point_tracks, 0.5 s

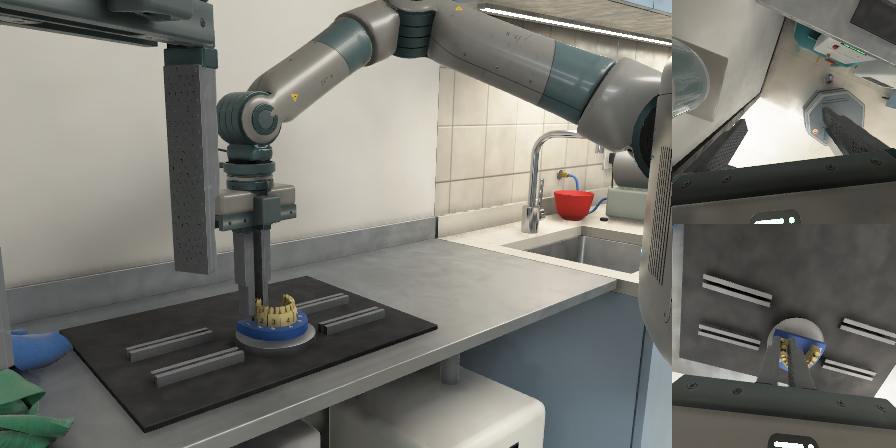R -117 113 801, 0 98 20, 68 -15 72, 13. L -110 29 275, 0 98 20, 36 -18 92, 128. Base. Camera 336, 0 -98 -19
0: (250.3, 219.9, 0.778)
1: (243.7, 305.5, 0.790)
2: (261.7, 299.9, 0.813)
10: (89.4, 25.0, 0.251)
11: (198.3, 249.1, 0.342)
12: (-35.5, 339.9, 0.207)
base: (0.000, 0.000, 0.000)

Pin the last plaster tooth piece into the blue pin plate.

0: (250.0, 226.7, 0.779)
1: (246.0, 311.2, 0.794)
2: (258.6, 307.1, 0.811)
10: (89.3, 25.3, 0.251)
11: (197.9, 249.5, 0.342)
12: (-36.2, 340.2, 0.207)
